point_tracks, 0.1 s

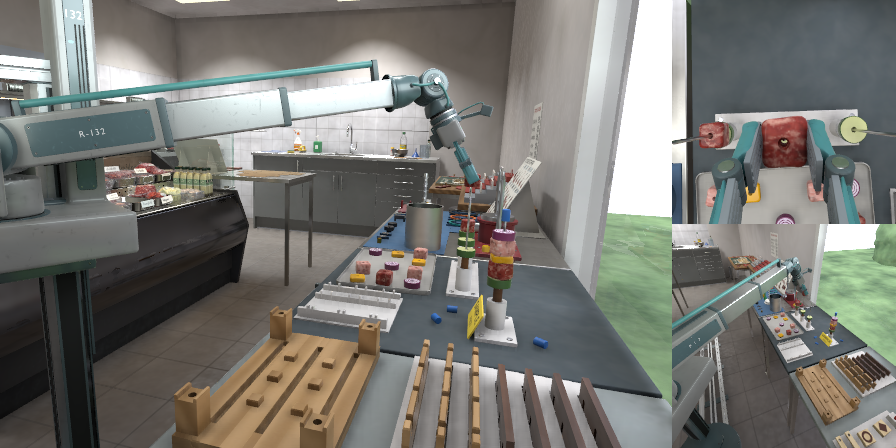R 319 -114 1060, 45 89 4, -29 19 -94, 31. Base. Camera 1167, 3 -98 -20
0: (448.2, 128.7, 1.056)
1: (470.8, 173.8, 1.085)
2: (470.7, 175.6, 1.036)
base: (0.000, 0.000, 0.000)

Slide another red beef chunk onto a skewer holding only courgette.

0: (447.4, 137.2, 1.061)
1: (470.0, 181.9, 1.087)
2: (469.8, 184.0, 1.043)
